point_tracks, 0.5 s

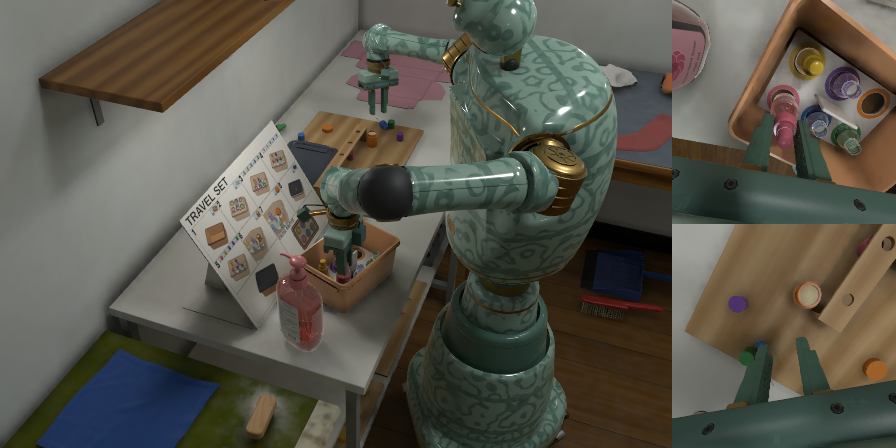R 126 -342 2042, 2 87 49, -92 22 -34, 26. L 19 89 1493, 3 78 62, 38 -58 71, 22. Base. Camera 1898, -2 -78 -63
0: (377.3, 69.2, 1.982)
1: (384.0, 107.3, 2.050)
2: (370.1, 109.8, 2.034)
10: (342.5, 220.9, 1.418)
11: (347.3, 257.9, 1.508)
12: (340.0, 270.1, 1.478)
base: (0.000, 0.000, 0.000)

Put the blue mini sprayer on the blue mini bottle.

0: (381.4, 71.0, 2.028)
1: (385.3, 105.5, 2.110)
2: (374.4, 108.1, 2.097)
10: (342.3, 221.0, 1.418)
11: (346.3, 259.3, 1.505)
12: (340.7, 268.7, 1.481)
